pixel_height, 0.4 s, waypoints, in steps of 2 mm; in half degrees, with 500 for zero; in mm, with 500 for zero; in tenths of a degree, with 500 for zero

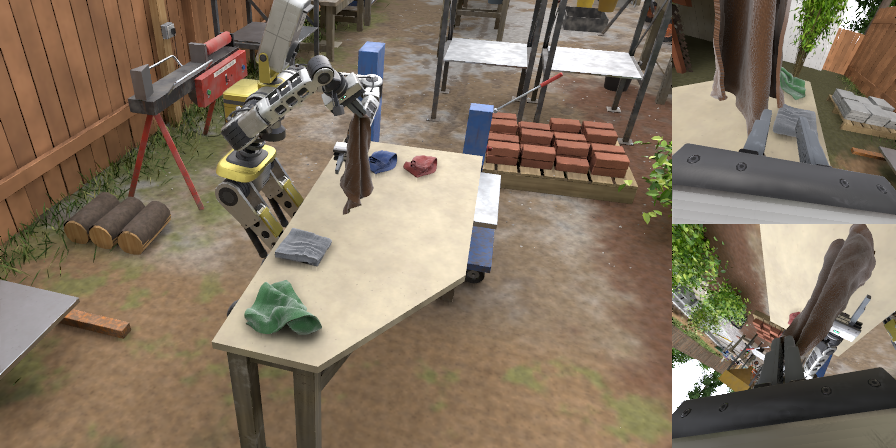R 79 606 1485, 55 71 44, -79 61 0, 4. L 35 855 1583, -25 21 -95, -97 0 25, 32. Base. Camera 1803, 1 56 83, 100 -1 0

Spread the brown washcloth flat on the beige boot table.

R360110598500500500500 L343170474
